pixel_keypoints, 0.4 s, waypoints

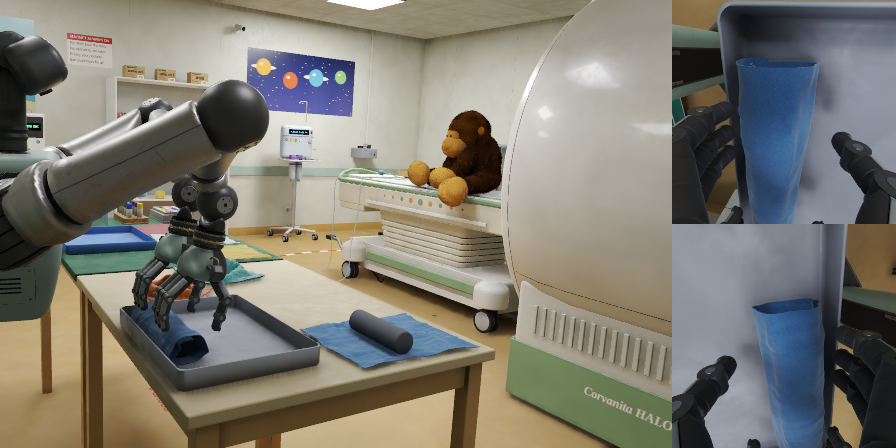R -277 185 1121, -23 97 7, -82 -16 -55, 90, tips 0 -54 145, 23 54 146, 0 53 147, -23 53 146. L -355 165 1240, -21 98 1, 82 17 55, 90, tips 0 55 145, 23 -53 147, 0 -54 146, -23 -53 147. Base. Camera 1233, 5 -99 -15

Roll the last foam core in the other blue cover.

R379498504400590509343590508t500500500i500500500m500501500r500500500 L354484499375568509322567507t500500500i500500500m500500500r500500500 B500500500
